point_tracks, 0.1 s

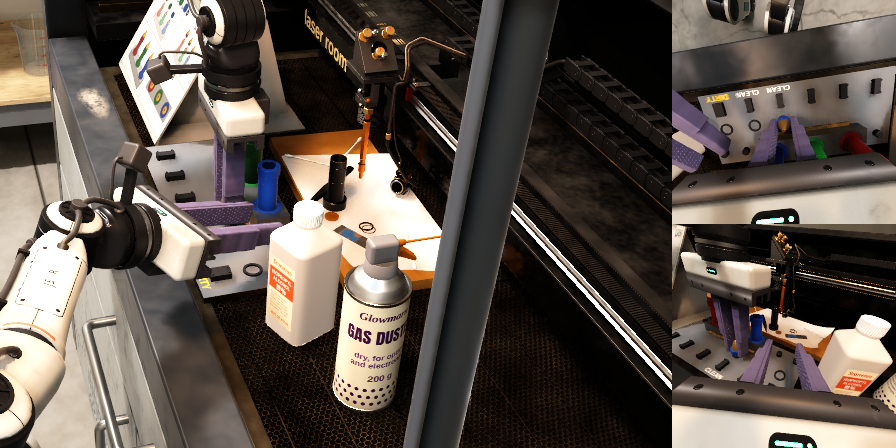R -93 -1 1130, 65 -7 76, 69 46 -55, 42. L -139 -23 1239, -9 82 57, -36 -56 75, 24. Base. Camera 726, 8 -82 -57
0: (176.6, 229.2, 1.039)
1: (238.7, 209.9, 1.148)
2: (273.3, 234.4, 1.113)
10: (229.0, 122.9, 1.171)
11: (222.2, 195.8, 1.256)
12: (231.6, 214.4, 1.223)
base: (0.000, 0.000, 0.000)

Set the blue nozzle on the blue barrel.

0: (176.6, 229.3, 1.039)
1: (238.7, 210.0, 1.148)
2: (273.4, 234.4, 1.113)
10: (230.2, 103.4, 1.156)
11: (224.2, 180.4, 1.237)
12: (231.8, 194.8, 1.211)
